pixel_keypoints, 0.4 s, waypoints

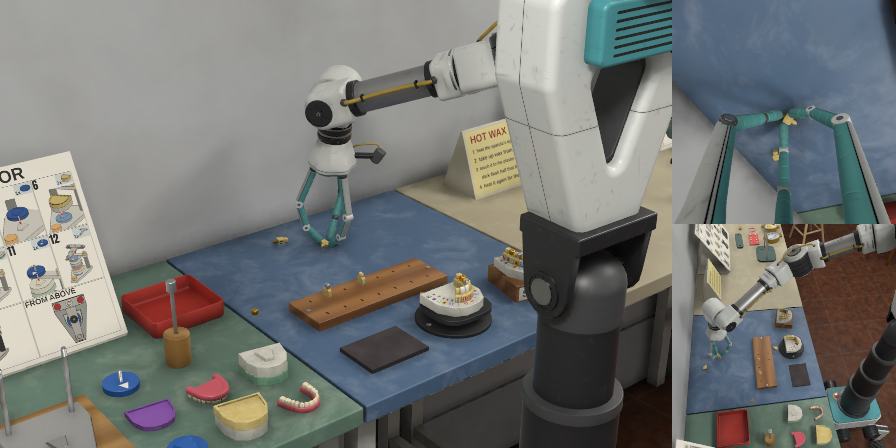R -16 25 1996, -6 86 50, -42 43 -80, 13, tips 0 -9 200, 13 8 199, -13 7 200. Base. Camera 869, -1 -91 -42

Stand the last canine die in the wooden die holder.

R494433500492516497488523502t500505499i496497499m505498499
